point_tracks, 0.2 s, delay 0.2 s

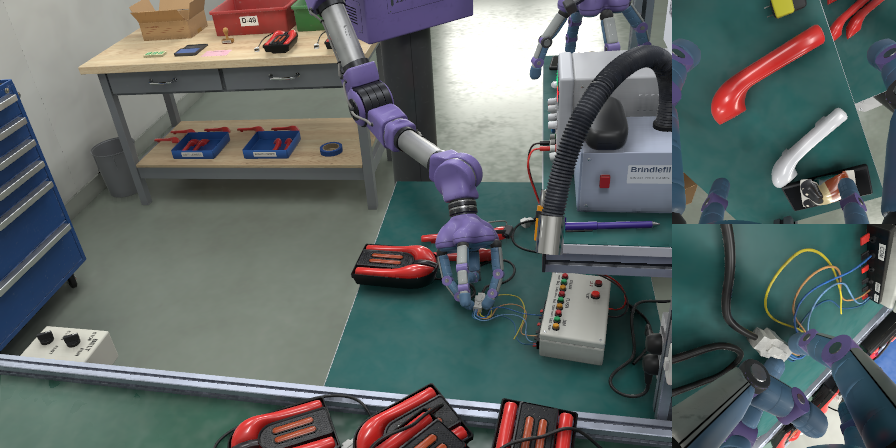R 290 159 1374, 10 98 -18, -38 -13 -92, 56, tips 0 34 124, 20 0 183, 0 110 179, -13 0 179. L 509 -322 1326, 14 84 53, -99 15 2, 195, tips 0 110 179, 110 0 179, 0 -110 179, -110 0 179. Camera 926, -13 -84 -53
0: (466.8, 242.7, 1.396)
1: (478.1, 300.0, 1.409)
2: (471.3, 299.1, 1.339)
3: (0.000, 0.034, 0.124)
4: (0.020, 0.000, 0.183)
5: (0.000, 0.110, 0.179)
6: (-0.013, 0.000, 0.179)
10: (593.7, 1.3, 1.262)
11: (535.9, 70.2, 1.328)
12: (643.0, 53.8, 1.324)
13: (0.000, 0.110, 0.179)
14: (0.110, 0.000, 0.179)
15: (0.000, -0.110, 0.179)
16: (-0.110, 0.000, 0.179)

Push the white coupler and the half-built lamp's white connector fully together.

0: (468.7, 241.7, 1.387)
1: (478.9, 298.0, 1.411)
2: (468.6, 300.5, 1.344)
4: (0.015, 0.000, 0.181)
6: (-0.009, 0.000, 0.177)
10: (593.9, 1.3, 1.262)
11: (536.0, 70.2, 1.328)
12: (643.1, 53.9, 1.324)
